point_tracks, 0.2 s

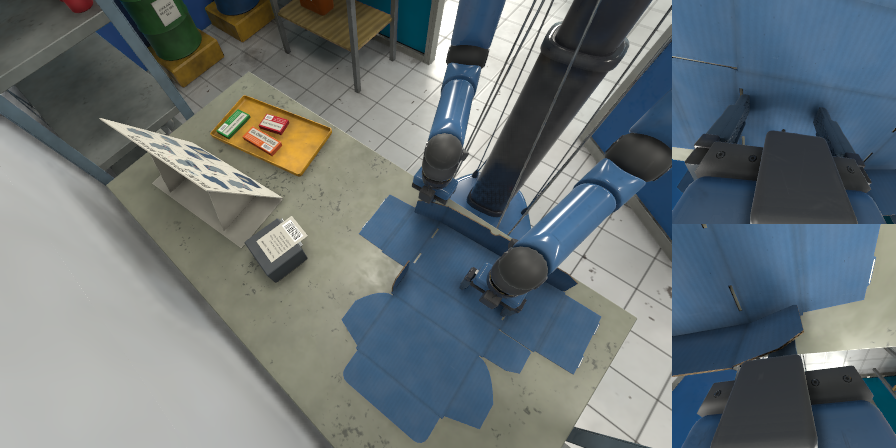R 253 -57 868, 13 42 90, -78 -52 36, 0. L 356 174 765, 12 43 89, -77 -53 36, 94. Base. Camera 820, -13 -42 -90
0: (434.8, 178.0, 0.761)
1: (431.6, 204.0, 0.865)
2: (425.0, 200.4, 0.872)
10: (501.2, 282.5, 0.658)
11: (462.1, 281.6, 0.785)
12: (506.7, 310.5, 0.745)
base: (0.000, 0.000, 0.000)

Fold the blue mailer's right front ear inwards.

0: (429.8, 189.5, 0.746)
1: (427.0, 214.5, 0.850)
2: (420.5, 210.7, 0.857)
10: (500.1, 283.5, 0.671)
11: (462.0, 281.9, 0.799)
12: (505.9, 310.4, 0.758)
base: (0.000, 0.000, -0.001)
